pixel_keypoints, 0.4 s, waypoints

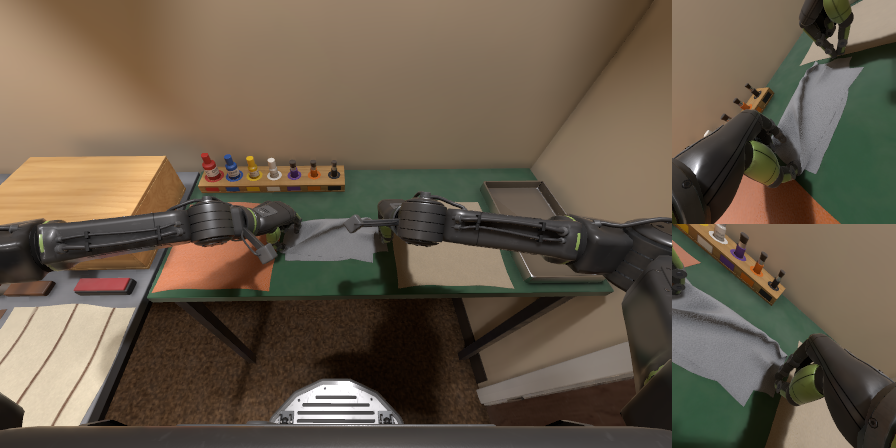R 111 26 629, 0 58 81, -4 -81 58, 0, tips 13 36 123, 19 46 124, 7 44 65, -10 42 57, -22 41 52. L -113 33 640, 9 52 85, -60 71 -37, 23, tips 15 -21 125, 15 -75 126, 6 -44 74, -10 -40 66, -22 -39 60. Base. Head 0 52. Camera 544, 0 -62 -79

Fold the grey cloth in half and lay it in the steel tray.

R555465500t502508498i500494497m500500502r500499502l501499501 L437484489444537488459515493t502505500i500500499m500500500r500500500l500500500 B500500500 E499500
